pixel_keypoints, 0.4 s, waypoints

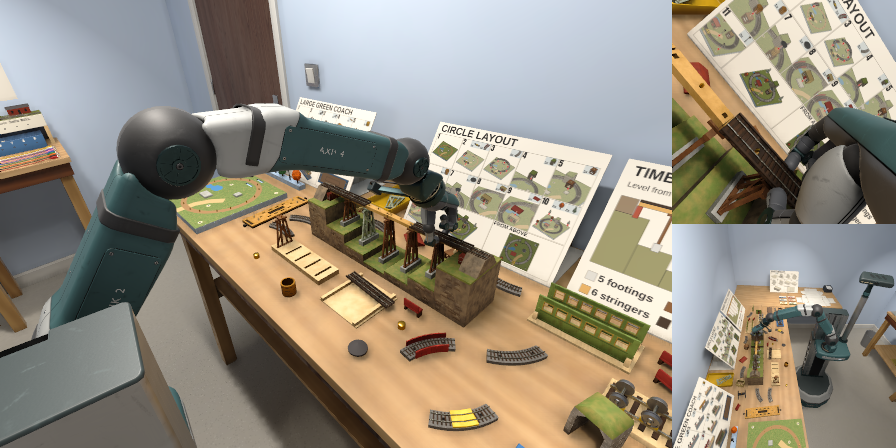R 219 35 759, 16 90 42, 73 -39 56, 11, tips 17 28 107, 18 64 107, 7 45 63. Base. Camera 562, -7 -86 -51

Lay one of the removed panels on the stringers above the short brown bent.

R602443500599530498609518502t500495500i500504500m500500500 B500500500
